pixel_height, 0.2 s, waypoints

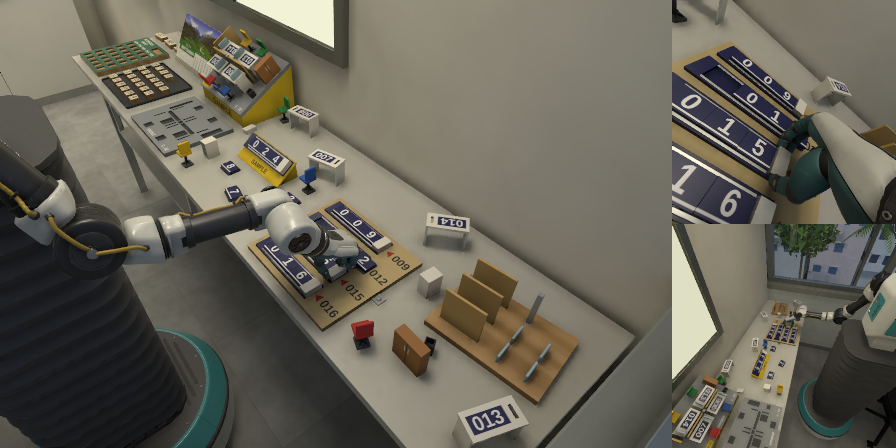R -12 723 645, 2 100 1, 77 -2 64, 35, tips 14 22 124, 23 72 125, 6 72 124, -10 43 56, -22 42 51. Base. Camera 754, -1 68 74, 100 1 0

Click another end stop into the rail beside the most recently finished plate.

R332275010499500502485t506545480i498477493m499478492r500500500l500500500
